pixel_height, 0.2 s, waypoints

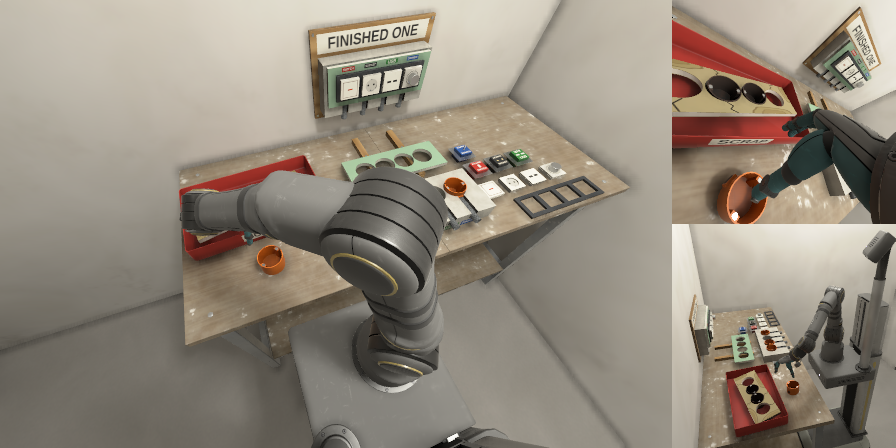R -181 516 355, -1 100 1, 36 0 93, 81, tips 12 -8 104, 20 86 105, 6 86 105. Base. Camera 642, 0 82 57, 100 0 0

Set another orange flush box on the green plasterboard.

R262248077499508499499t500500500i501500500m500500500 B500500500
